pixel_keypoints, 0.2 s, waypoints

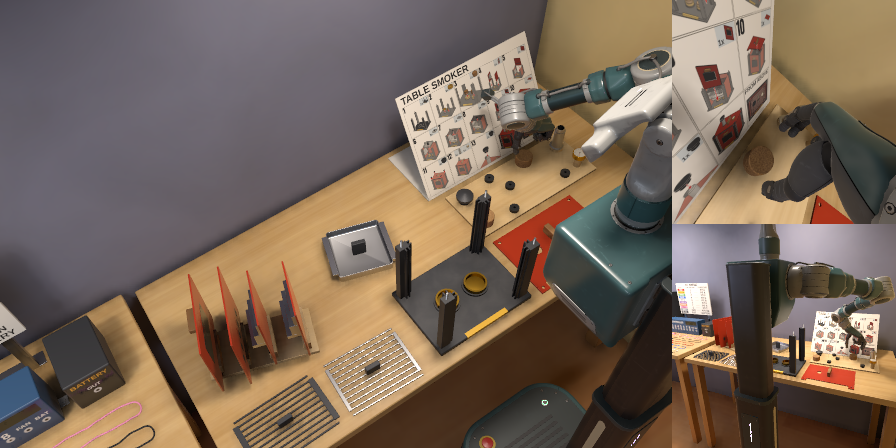R 509 -219 1819, 8 59 81, 78 -55 32, 70, tips 15 4 125, 24 89 126, 6 90 125, -10 40 66, -22 39 59. Base. Camera 1477, -9 -58 -81

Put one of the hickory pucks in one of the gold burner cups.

R696330502678391502701365502t500500500i500500500m500500500r500500500l500500499 B500500500
